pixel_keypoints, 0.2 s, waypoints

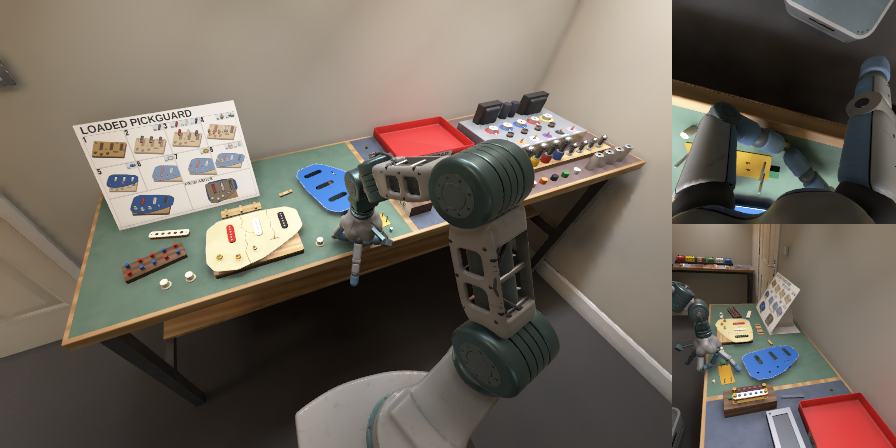R 67 64 845, 2 60 80, -99 -12 11, 6, tips 0 -12 127, 119 0 143, 0 13 127, -123 0 138. Base. Head -13 47. Camera 647, 0 -69 -73

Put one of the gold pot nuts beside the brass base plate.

R524494500527532500516531501t500498500i500500500m500503500r500500500
